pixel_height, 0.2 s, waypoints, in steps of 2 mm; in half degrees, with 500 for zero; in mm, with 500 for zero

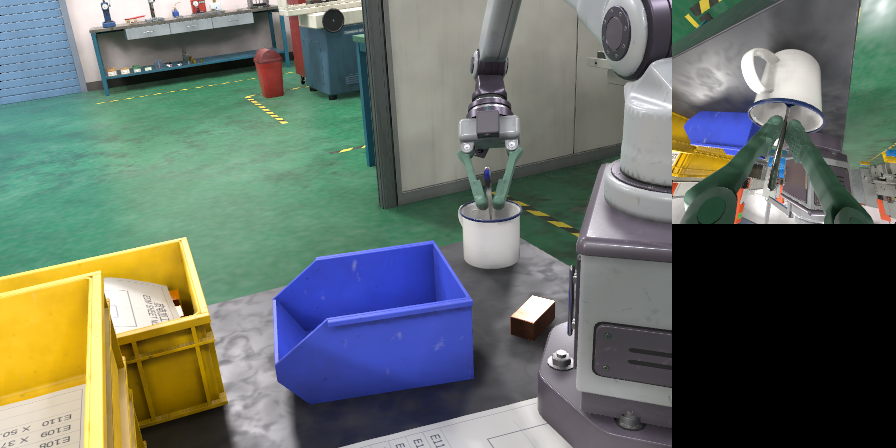R 189 335 873, -14 79 -60, 96 -3 -26, 5. Camera 1208, -4 37 93, 99 11 0

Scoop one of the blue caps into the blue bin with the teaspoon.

R489195440500500500495
